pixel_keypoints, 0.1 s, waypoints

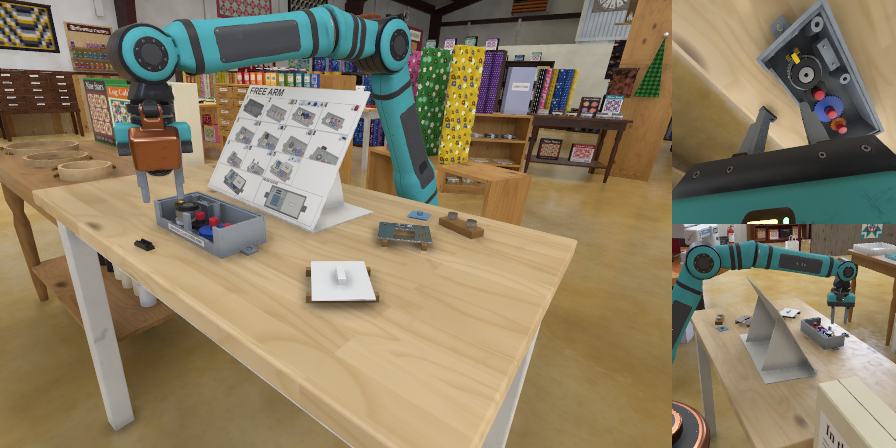R -307 -55 643, -3 93 36, 90 -13 41, 44. Base. Camera 277, 4 -93 -36

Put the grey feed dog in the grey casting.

R294375443294479487320488406 B500500500
